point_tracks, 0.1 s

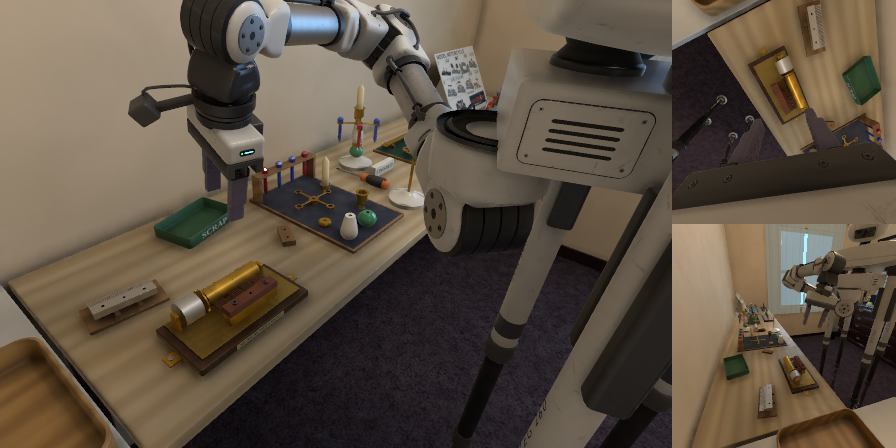R -153 -38 543, -19 72 67, -60 -62 50, 58. Base. Camera 1348, 5 -84 -54
0: (223.3, 116.1, 0.463)
1: (236.3, 212.6, 0.524)
2: (210.3, 179.1, 0.563)
base: (0.000, 0.000, 0.000)

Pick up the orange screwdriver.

0: (247.0, 110.4, 0.517)
1: (246.7, 197.8, 0.577)
2: (236.8, 163.6, 0.624)
